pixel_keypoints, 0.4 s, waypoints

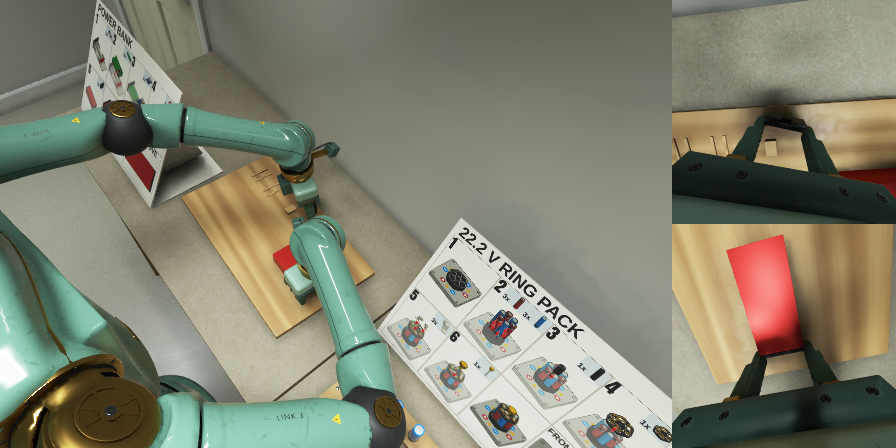R -46 136 934, -8 51 86, 80 -48 35, 50. L -68 -46 1048, 8 52 85, 34 79 -51, 50. Base. Camera 878, 3 -56 -83

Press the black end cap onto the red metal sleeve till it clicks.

R479561501466609504487587498 L462411483473474488466447481 B500500500
